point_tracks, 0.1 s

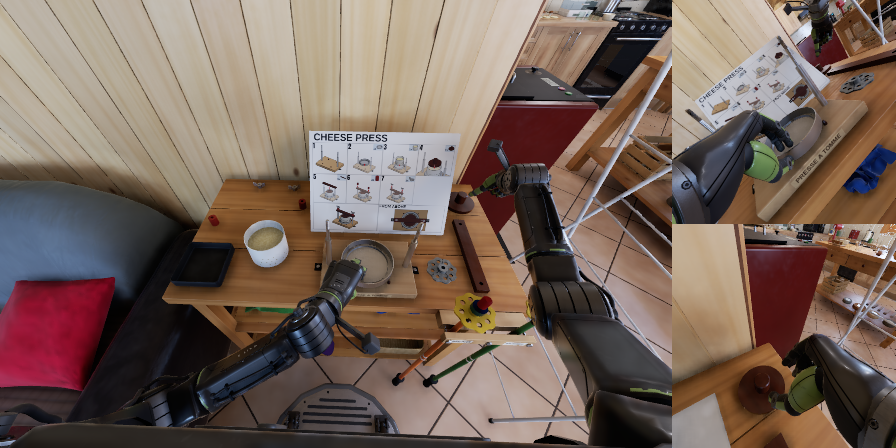R 453 -109 764, -27 27 92, 82 -44 37, 29, tips 15 16 124, 15 77 125, 6 43 74, -10 40 66, -22 39 59. L 49 144 607, 21 27 94, -37 91 -18, 11, tips 15 -36 123, 24 -61 125, 6 -63 124, -10 -42 58, -22 -41 52. Base. Head 2 49. Camera 603, 0 -66 -75
0: (514.3, 170.9, 0.653)
1: (473.3, 191.7, 0.755)
2: (482.6, 185.7, 0.773)
3: (0.015, 0.016, 0.124)
4: (0.015, 0.077, 0.125)
5: (0.006, 0.043, 0.074)
6: (-0.010, 0.040, 0.066)
7: (-0.022, 0.039, 0.059)
10: (346.7, 277.4, 0.494)
11: (352.1, 286.1, 0.604)
12: (356.5, 274.3, 0.610)
13: (0.015, -0.036, 0.123)
14: (0.024, -0.061, 0.125)
15: (0.006, -0.063, 0.124)
16: (-0.010, -0.042, 0.058)
17: (-0.022, -0.041, 0.052)
base: (0.000, 0.000, 0.000)
head: (0.034, 0.852)

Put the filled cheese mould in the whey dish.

0: (514.4, 170.9, 0.653)
1: (473.4, 191.7, 0.754)
2: (482.7, 185.7, 0.772)
4: (0.015, 0.078, 0.125)
5: (0.006, 0.044, 0.075)
6: (-0.010, 0.041, 0.066)
7: (-0.021, 0.038, 0.059)
10: (345.9, 272.9, 0.480)
11: (351.3, 283.6, 0.589)
12: (356.6, 269.5, 0.596)
13: (0.015, -0.031, 0.124)
14: (0.023, -0.063, 0.125)
15: (0.006, -0.062, 0.125)
16: (-0.010, -0.039, 0.062)
17: (-0.021, -0.039, 0.057)
head: (0.031, 0.851)
